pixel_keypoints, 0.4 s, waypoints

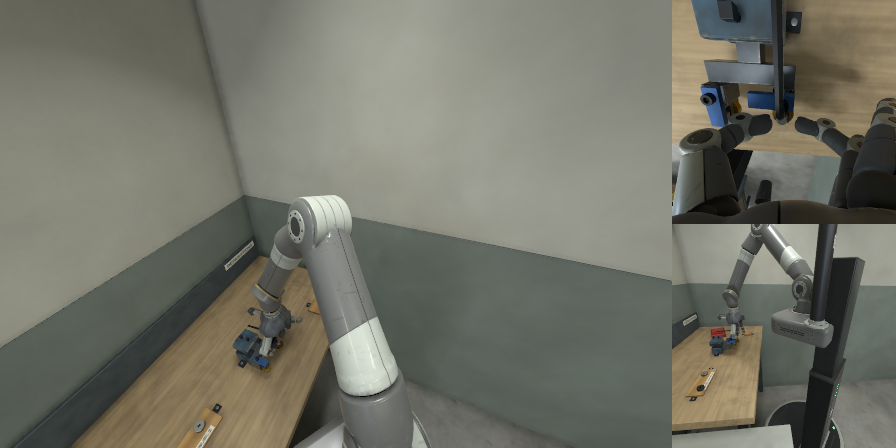R -218 446 852, -2 85 52, 36 -48 80, 27, tips 0 -27 158, 30 120 161, 0 24 160, -30 111 168. Base. Camera 937, 0 -83 -56

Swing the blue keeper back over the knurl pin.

R438643499437684493446663504t500500499i500504496m500500500r500514488 B500500500
